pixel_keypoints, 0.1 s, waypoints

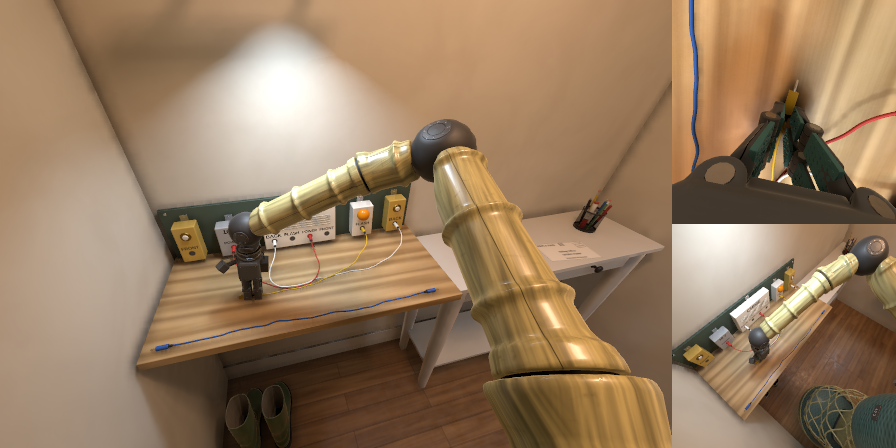R -248 204 794, -10 83 55, -16 -56 81, 11. Camera 637, 0 -83 -56

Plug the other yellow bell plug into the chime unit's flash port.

R414517489416568499418561488
